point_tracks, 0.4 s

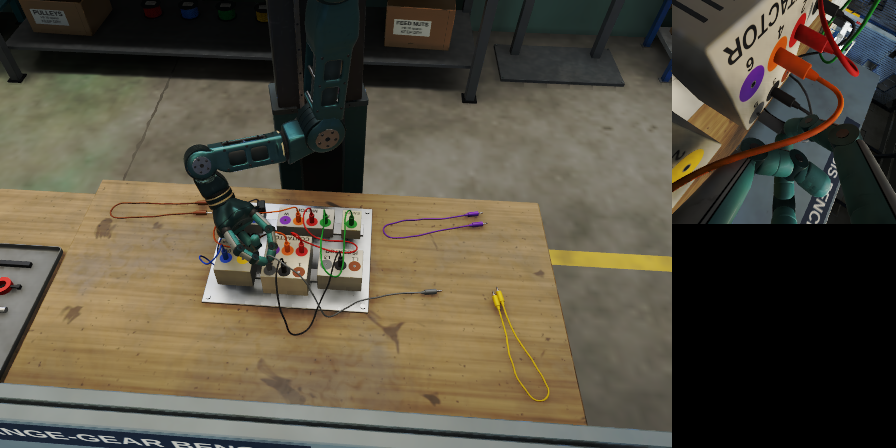R -146 73 1117, 63 74 -22, 16 -40 -90, 16, tips 0 29 105, 8 5 149, -8 5 149. Base. Camera 1866, 0 -63 -77
0: (231.5, 215.2, 1.144)
1: (264.8, 260.5, 1.133)
2: (265.5, 254.7, 1.101)
3: (0.000, 0.029, 0.105)
4: (0.008, 0.005, 0.149)
5: (-0.008, 0.005, 0.149)
base: (0.000, 0.000, 0.000)

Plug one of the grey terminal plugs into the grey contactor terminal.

0: (233.0, 220.7, 1.157)
1: (266.0, 265.6, 1.147)
2: (266.7, 260.0, 1.114)
4: (-0.008, -0.005, 0.137)
5: (0.008, -0.005, 0.137)
